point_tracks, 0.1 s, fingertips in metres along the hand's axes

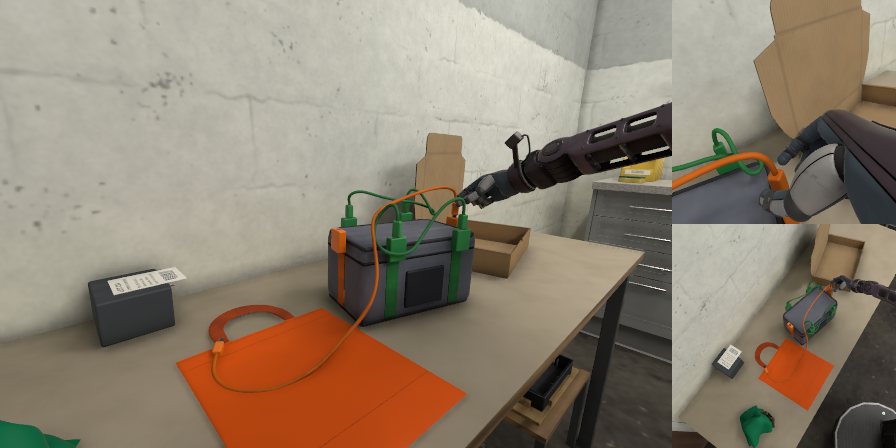R 270 -49 728, -80 54 25, 16 -21 96, 16, tips 13 19 104, 13 60 105, 5 36 62, -9 34 54, -18 33 49. Base. Camera 314, 1 -97 -22
0: (509.5, 168.4, 0.698)
1: (460.0, 201.6, 0.711)
2: (456.7, 199.2, 0.746)
3 thumb: (0.013, 0.019, 0.104)
4 index: (0.013, 0.060, 0.105)
5 middle: (0.005, 0.036, 0.062)
6 ring: (-0.009, 0.034, 0.054)
7 little: (-0.018, 0.033, 0.049)
base: (0.000, 0.000, 0.000)

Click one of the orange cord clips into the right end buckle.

0: (512.6, 163.4, 0.685)
1: (462.0, 197.2, 0.698)
2: (458.5, 194.9, 0.733)
3 thumb: (0.013, 0.018, 0.105)
6 ring: (-0.009, 0.034, 0.055)
7 little: (-0.018, 0.033, 0.050)
